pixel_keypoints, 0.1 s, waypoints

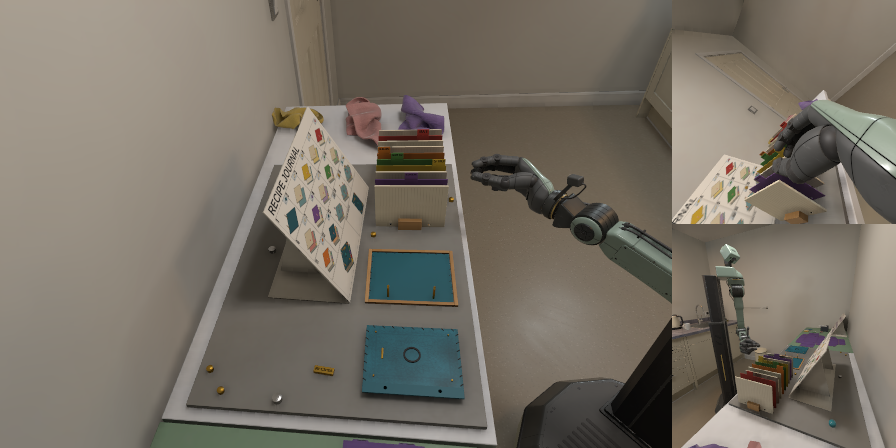R 334 -121 1038, -97 -11 24, 25 -67 70, 11, tips 19 41 149, 31 71 150, 8 71 150, -13 49 80. Base. Camera 817, -8 -74 -67

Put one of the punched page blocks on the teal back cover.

R694438512640436515640427510t500499500i500500500m500499500r500500500 B500500500
